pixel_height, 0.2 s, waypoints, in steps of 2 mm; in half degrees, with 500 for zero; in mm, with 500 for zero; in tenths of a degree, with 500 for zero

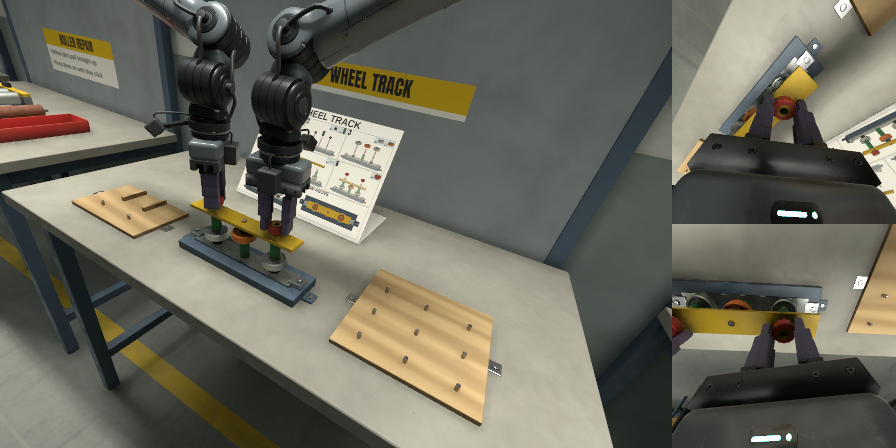R -67 283 473, 0 100 1, 96 0 -26, 30. L -201 286 546, 0 100 0, -6 0 100, 30. Base. Camera 1255, 7 49 87, 99 -14 0

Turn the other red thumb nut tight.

R275223486500556501470 L214197485500555500470 B500500500
